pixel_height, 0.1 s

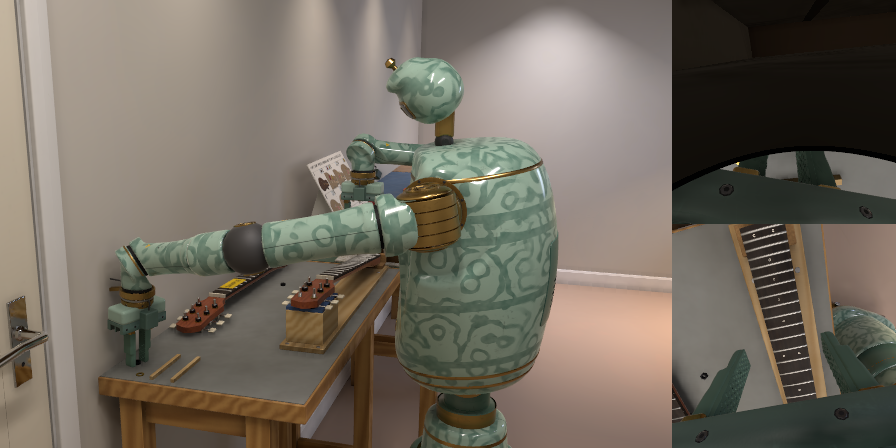R 76 444 1963, 0 100 0, 96 0 -27, 70. L -401 593 1380, -6 100 3, 57 1 82, 23. Base. Camera 606, 0 22 98, 100 -1 0

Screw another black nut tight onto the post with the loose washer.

R361224162 L137357014500500500477 B500500500
